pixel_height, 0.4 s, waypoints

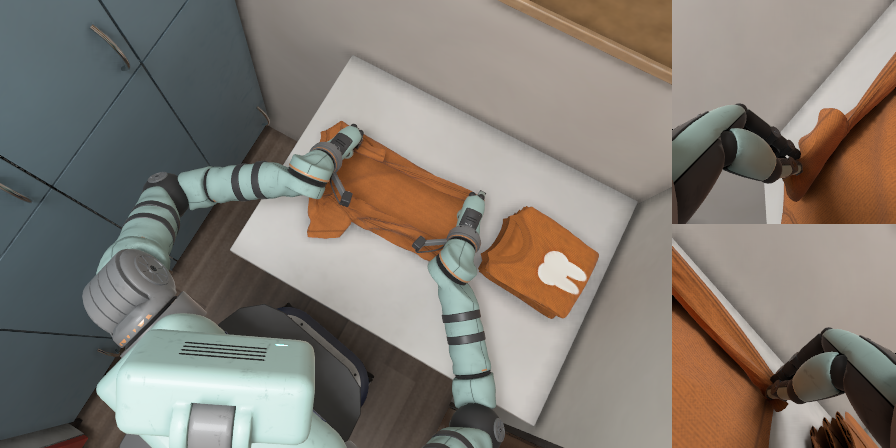R 289 1117 317, 26 85 45, 37 -52 77, 0, tips 11 31 106, 14 43 106, 4 41 105. L 37 1075 428, 15 95 27, -54 30 -79, 0, tips 12 -31 105, 19 -41 105, 3 -40 105. Base. Camera 1146, 0 97 23, 100 0 0

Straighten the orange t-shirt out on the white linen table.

R469203025506500497500t504523491i502488495m500495497 L347156051502500498500t503480492i497513494m500505497 B500500500
